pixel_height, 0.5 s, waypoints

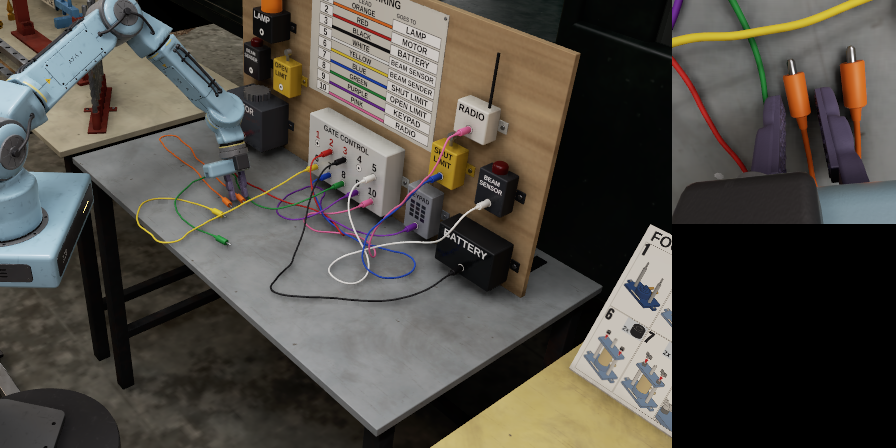R -175 989 1640, 24 90 -37, -83 -1 -55, 21. Base. Camera 1004, 3 55 84, 100 -5 0

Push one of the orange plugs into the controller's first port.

R242193014501500500479 B500500500
